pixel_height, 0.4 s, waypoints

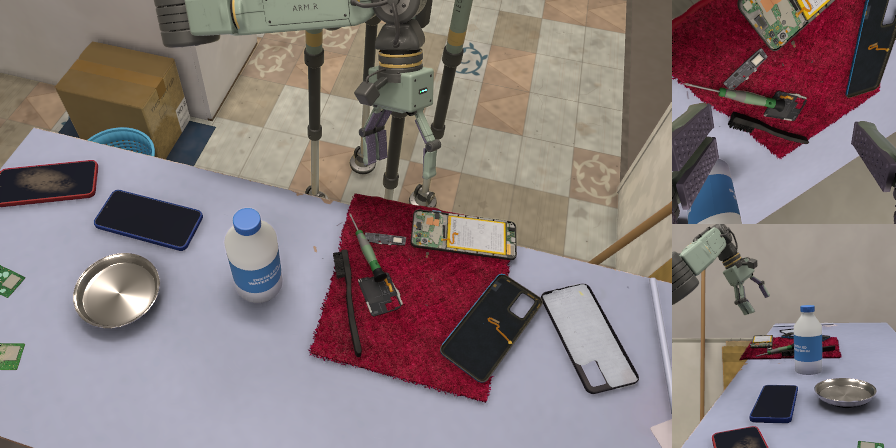R 107 712 610, 6 88 -48, 67 -39 -63, 98. Camera 886, 1 82 57, 100 -1 0

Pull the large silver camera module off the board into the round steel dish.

R408166171499539469489
